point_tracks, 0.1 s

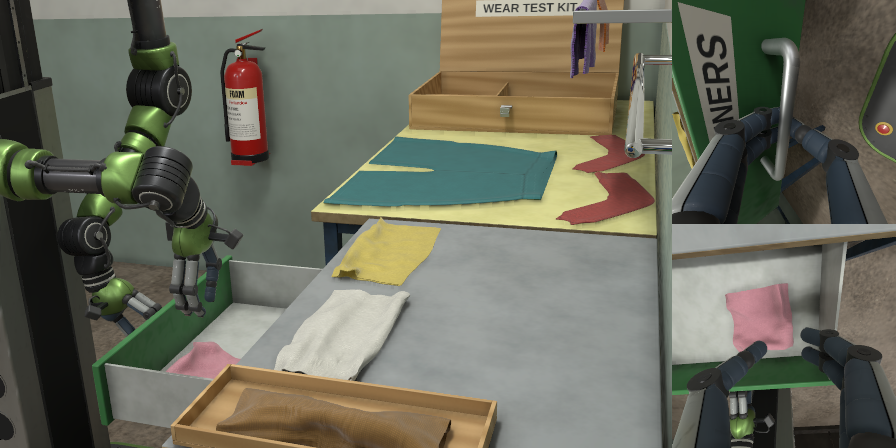R -216 123 1332, 5 94 34, -33 33 -89, 36, tips 0 -27 146, 12 26 146, -12 26 146. L -333 213 1562, 78 63 -5, -54 70 47, 0, tips 0 6 144, 12 -2 144, -12 -2 145. Base. Camera 1405, -5 -94 -34
0: (192.8, 229.2, 1.292)
1: (208.7, 292.0, 1.356)
2: (192.4, 306.4, 1.307)
3: (0.000, -0.027, 0.146)
4: (0.012, 0.026, 0.146)
5: (-0.012, 0.026, 0.146)
10: (110.1, 295.6, 1.568)
11: (156.2, 339.1, 1.566)
12: (160.8, 332.4, 1.557)
13: (0.000, 0.006, 0.144)
14: (0.012, -0.002, 0.144)
15: (-0.012, -0.002, 0.145)
base: (0.000, 0.000, 0.000)

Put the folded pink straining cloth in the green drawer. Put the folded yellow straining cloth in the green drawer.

0: (192.8, 229.0, 1.292)
1: (208.7, 291.9, 1.357)
2: (192.4, 306.3, 1.307)
5: (-0.012, 0.026, 0.147)
10: (110.1, 295.6, 1.568)
11: (156.1, 339.3, 1.566)
12: (160.7, 332.5, 1.557)
13: (0.000, -0.009, 0.136)
14: (0.012, 0.012, 0.136)
15: (-0.012, 0.010, 0.138)
